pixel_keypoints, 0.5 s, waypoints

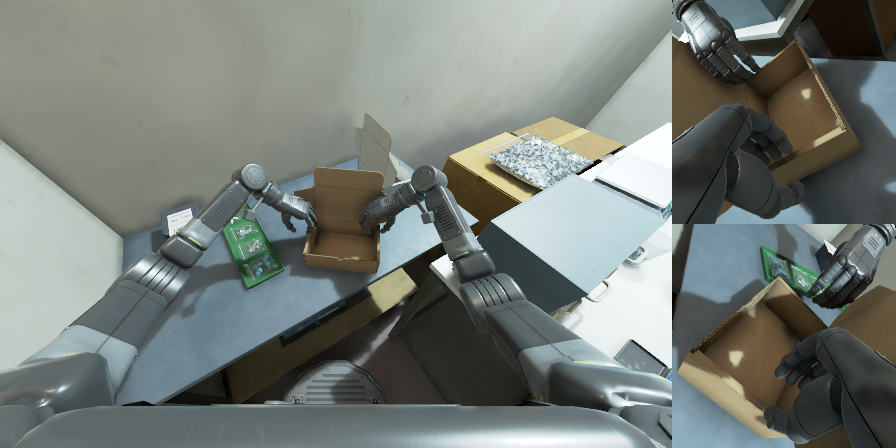R 125 20 712, -4 61 79, -100 -2 -4, 31, tips 15 24 124, 21 70 126, 4 70 126, -12 71 121, -27 73 109. L -112 17 714, 4 62 79, -100 -1 5, 31, tips 15 -24 124, 21 -70 125, 4 -70 125, -12 -71 121, -27 -73 109. Base. Head 0 50. Camera 663, 0 -64 -77

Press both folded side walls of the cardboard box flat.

R557484488554521487541519493t500501500i500499500m500499500r500499500l500500500 L459470520459507518472509515t500498500i500501500m500500500r500501500l500501500 B500500500
